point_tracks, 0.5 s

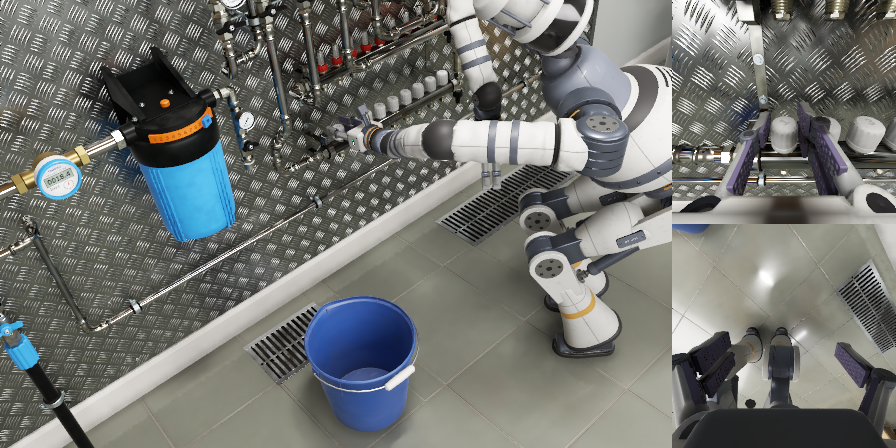R 402 -132 1675, 18 76 63, 11 -65 75, 120. L 7 -263 1740, -59 -30 75, 78 -47 42, 34. Camera 1498, -12 -76 -64
0: (487.4, 133.8, 1.599)
1: (490.5, 188.9, 1.622)
2: (486.8, 157.3, 1.727)
10: (365.0, 135.1, 1.650)
11: (345.0, 122.2, 1.751)
12: (329.7, 130.2, 1.728)

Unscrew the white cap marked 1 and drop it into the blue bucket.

0: (487.3, 133.9, 1.599)
1: (490.5, 189.0, 1.622)
2: (486.7, 157.4, 1.727)
10: (367.4, 134.4, 1.649)
11: (347.1, 121.6, 1.750)
12: (332.0, 129.5, 1.728)
